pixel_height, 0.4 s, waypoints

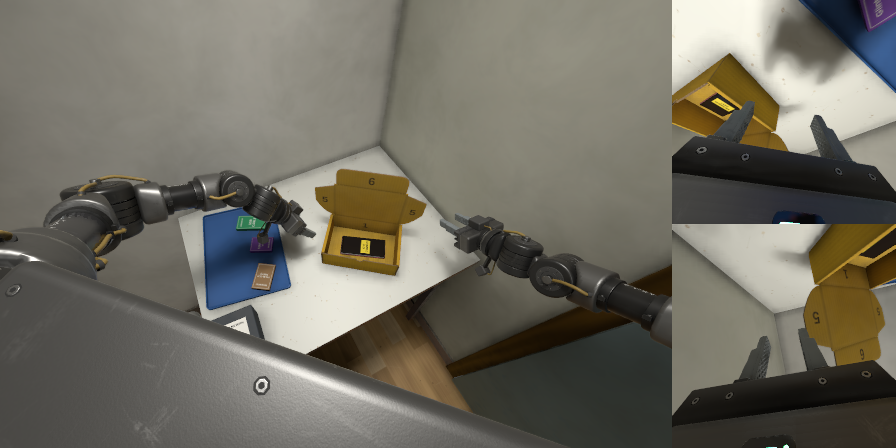R 323 648 449, -35 49 80, -91 0 -41, 40. L -101 728 489, 39 88 29, -60 1 80, 80. Base. Head 18 56. Camera 826, 0 83 56, 100 0 0

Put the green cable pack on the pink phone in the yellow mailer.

R451220177 L279220086500457501500 B500500500 E499500
